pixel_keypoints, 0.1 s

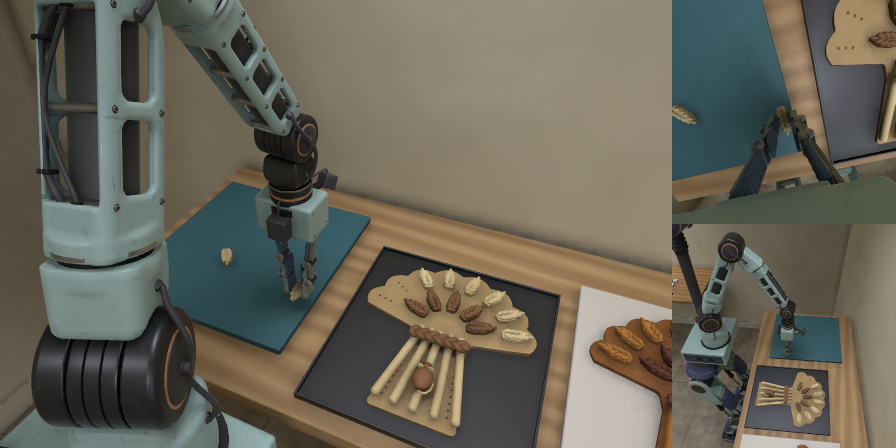R -64 99 872, 1 79 61, 90 25 -35, 21. Base. Camera 674, -1 -80 -60

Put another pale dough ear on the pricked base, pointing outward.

R466490494461569496478581494
